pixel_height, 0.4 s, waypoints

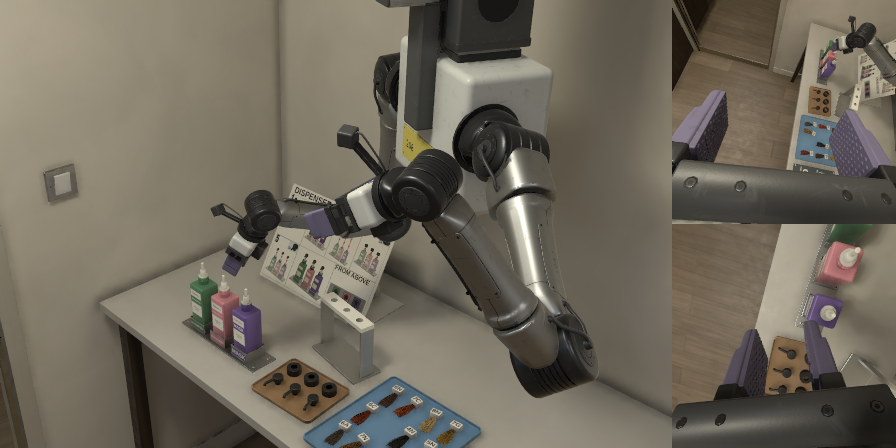R -231 993 1685, -42 89 15, 33 -1 95, 36. L 11 534 1059, -65 51 57, 64 -3 76, 94. Base. Camera 1313, 0 46 89, 100 -1 0

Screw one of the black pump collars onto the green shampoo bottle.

R265299232497457478510 L339210779 B500500500
